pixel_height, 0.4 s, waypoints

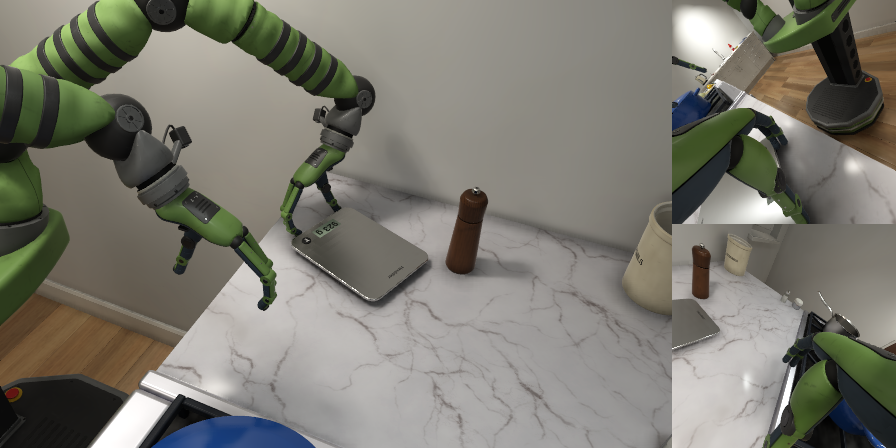R -144 584 578, 0 100 0, 92 0 -39, 118, tips 15 -28 141, 23 110 144, 6 110 144. L -20 742 918, 10 99 -10, 74 -1 67, 94, tips 15 14 145, 23 -95 144, 6 -95 144. Camera 762, 2 64 77, 100 -3 0

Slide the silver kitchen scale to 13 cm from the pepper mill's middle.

R220281178500500500500 L339238021500498500499t498500500i500500500m500500500
